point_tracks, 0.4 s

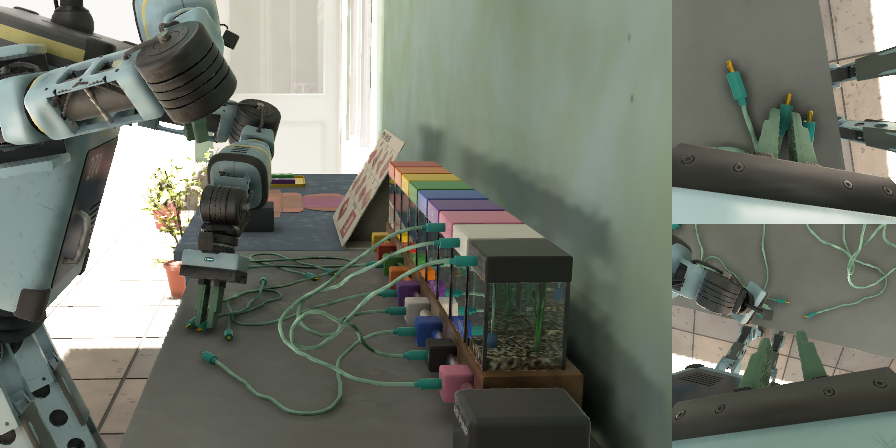R -221 -143 1376, 17 94 30, 50 18 -85, 30. L -227 171 1527, -13 98 -14, -93 -7 35, 12. Base. Camera 1294, 1 -98 -19
0: (178.5, 57.0, 1.340)
1: (190.1, 131.1, 1.397)
2: (201.4, 133.9, 1.354)
10: (215.5, 252.7, 1.543)
11: (197.5, 319.1, 1.533)
12: (213.6, 321.1, 1.521)
base: (0.000, 0.000, 0.000)

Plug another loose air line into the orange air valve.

0: (178.3, 56.9, 1.340)
1: (189.9, 131.0, 1.397)
2: (201.3, 133.8, 1.354)
10: (237.3, 230.7, 1.573)
11: (230.4, 297.0, 1.553)
12: (241.8, 297.0, 1.554)
